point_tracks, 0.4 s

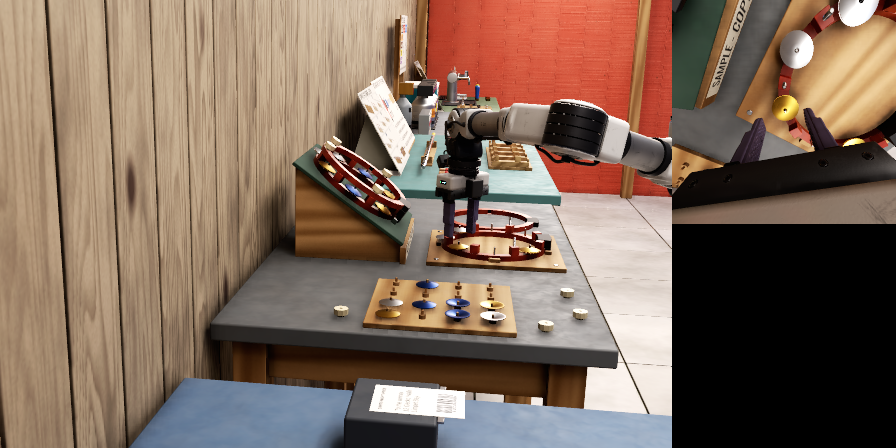R 263 11 1773, -2 97 24, 81 -12 58, 54. Base. Camera 490, 1 -97 -23
0: (462.3, 172.5, 1.745)
1: (446.2, 230.5, 1.752)
2: (471.4, 226.1, 1.795)
base: (0.000, 0.000, 0.000)

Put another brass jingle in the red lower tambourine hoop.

0: (470.0, 168.9, 1.654)
1: (453.0, 230.1, 1.661)
2: (479.4, 225.4, 1.704)
